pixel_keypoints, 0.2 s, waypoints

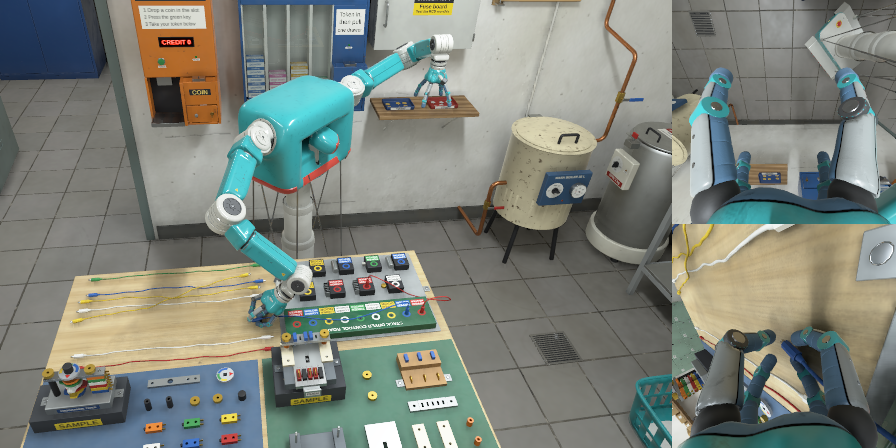R -253 293 1665, -68 60 42, 55 80 -25, 27, tips 0 -21 123, 19 0 122, 0 19 122, -21 0 123. L 376 -487 2071, -4 80 60, -59 47 -66, 126, tips 0 73 123, 73 0 123, 0 -73 123, -73 0 123. Base. Camera 1267, 4 -80 -60

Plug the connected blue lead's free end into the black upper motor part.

R443607499414626500424649498t500501500i504500501m500505502r500500499 L600268499 B500500501
